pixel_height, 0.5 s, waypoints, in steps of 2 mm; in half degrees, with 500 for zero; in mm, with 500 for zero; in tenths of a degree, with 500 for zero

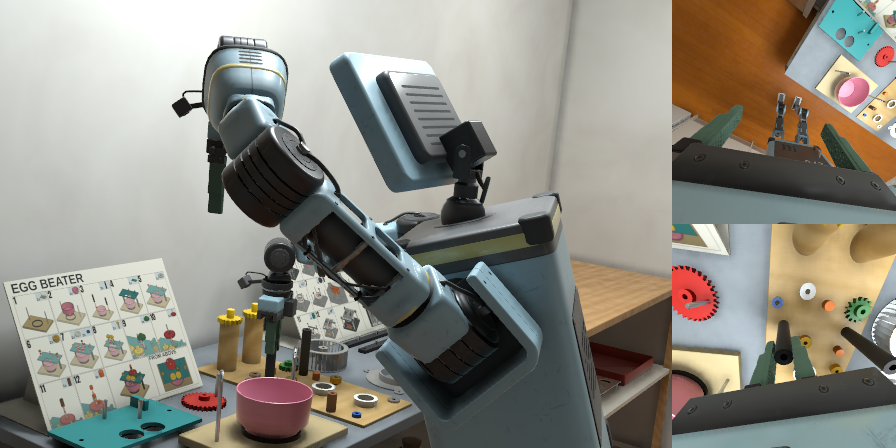R -85 623 2068, 0 100 0, 26 0 97, 21. L -139 212 1436, 0 100 0, 26 0 97, 110. Base. Camera 1544, 1 16 99, 100 -9 0

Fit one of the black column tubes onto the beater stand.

R272335473500500500479 L230200666 B500500500
